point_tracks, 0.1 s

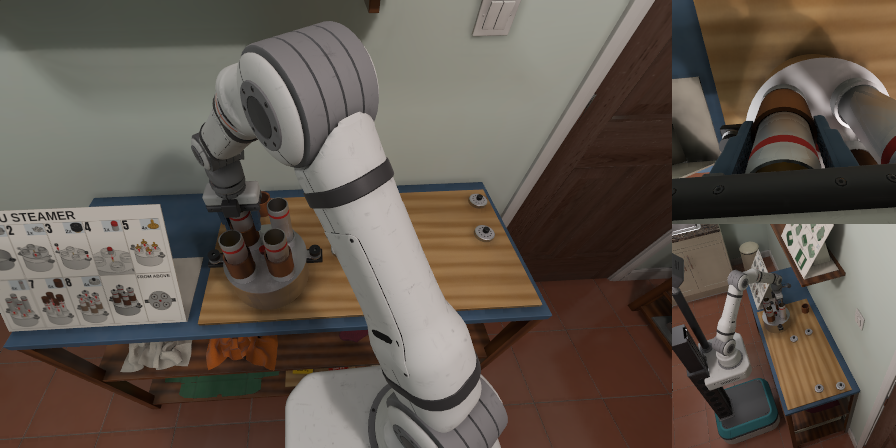R -221 3 754, 0 65 76, 100 -4 4, 57. Base. Camera 753, 0 -64 -77
0: (229.6, 187.6, 0.663)
1: (226.1, 225.0, 0.753)
2: (258.7, 223.5, 0.756)
base: (0.000, 0.000, 0.000)

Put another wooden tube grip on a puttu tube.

0: (229.7, 187.9, 0.664)
1: (223.2, 225.4, 0.754)
2: (261.7, 223.7, 0.757)
